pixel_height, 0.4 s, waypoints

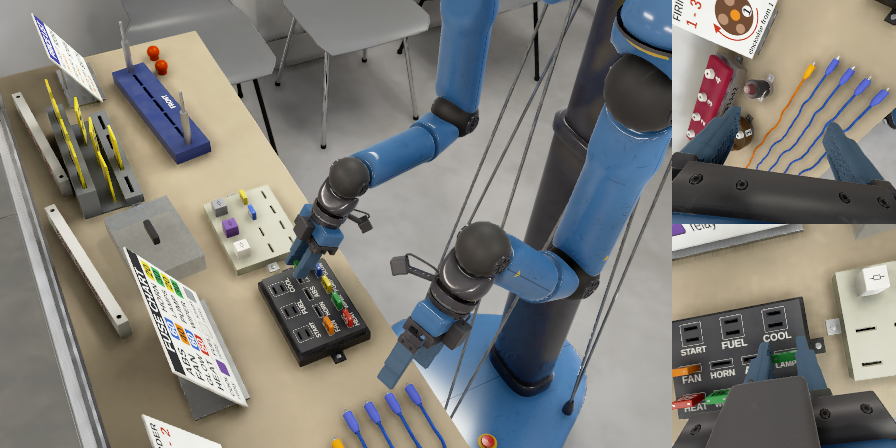R -60 1143 977, -44 87 -21, -44 0 90, 28. L 119 961 627, -41 87 -28, 58 49 65, 94. Base. Camera 1216, 1 72 69, 100 -1 0

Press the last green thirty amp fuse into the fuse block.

R297270058500500500492 L406365256 B500500500
